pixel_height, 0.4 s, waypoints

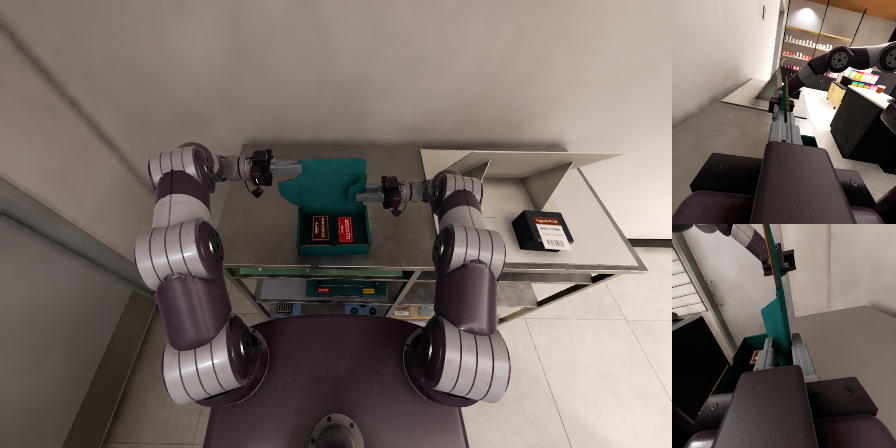R 74 639 529, -100 0 -3, -3 1 100, 25. L -106 528 531, 100 0 3, 3 0 -100, 2. Base. Head 0 57. Camera 781, 0 84 54, 100 0 0

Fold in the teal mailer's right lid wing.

R357191144500500500480 L297166254500500500498
